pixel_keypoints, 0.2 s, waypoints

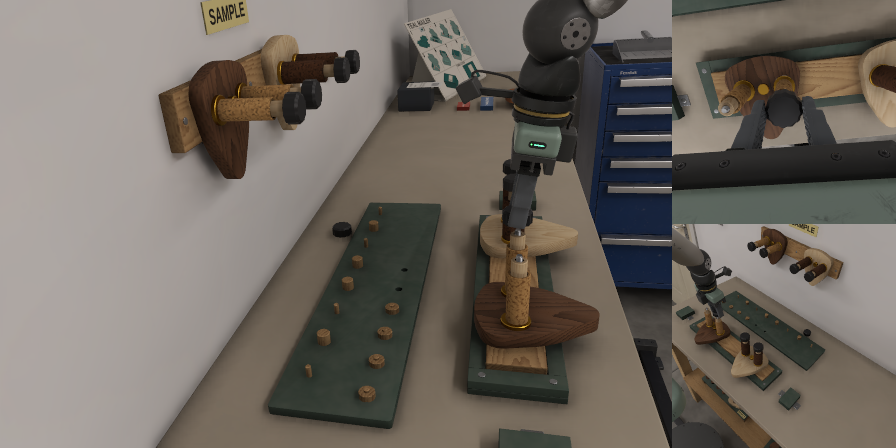R 234 -17 722, -5 88 46, 28 -43 86, 37. Base. Camera 482, -9 -90 -42

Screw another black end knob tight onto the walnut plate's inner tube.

R701356507681501512681478500 B500500500
